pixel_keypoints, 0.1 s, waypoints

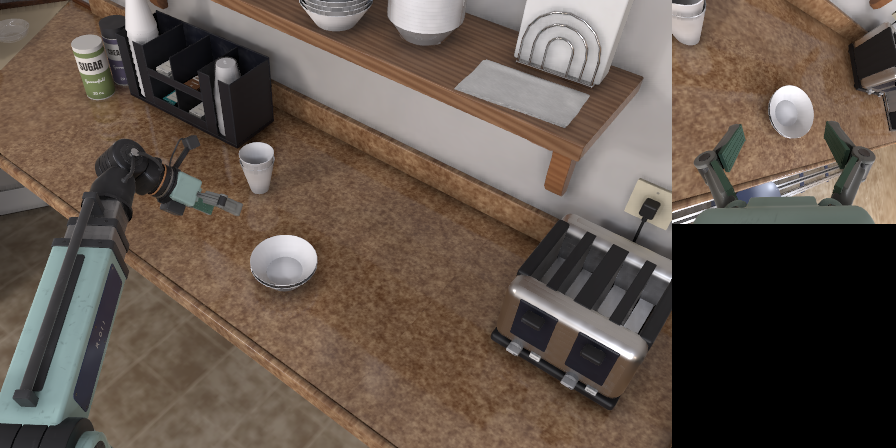R -218 -28 1291, 71 34 62, 65 3 -76, 96. Camera 1076, 1 -70 -71

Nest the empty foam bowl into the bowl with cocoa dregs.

done
